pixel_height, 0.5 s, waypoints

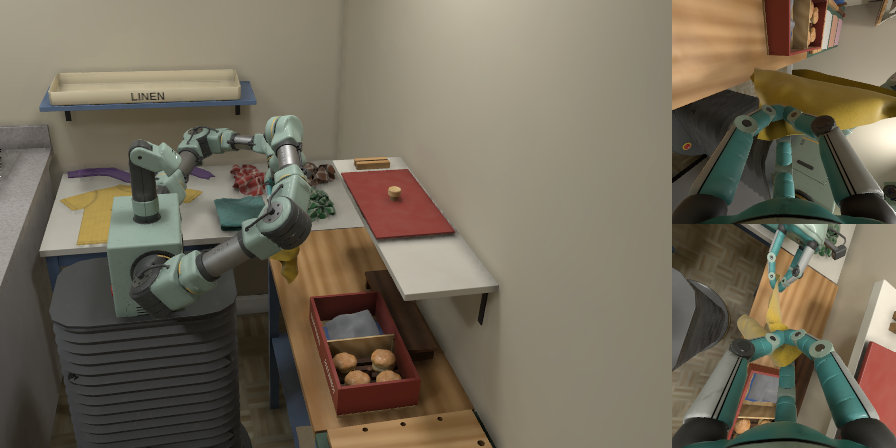R -93 781 1632, 3 83 56, 99 -10 10, 0, tips 0 -6 147, 5 2 148, -4 8 149. L -116 927 1754, 19 51 -83, 56 -76 -34, 0, tips 0 5 148, 6 -3 149, -8 -5 148. Base. Camera 1156, 2 49 87, 100 -4 0

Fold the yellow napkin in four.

R286185359512478484534t500524484i470483474m528478474 L279194253524497503534t500475484i469518474m530519475 B500500500
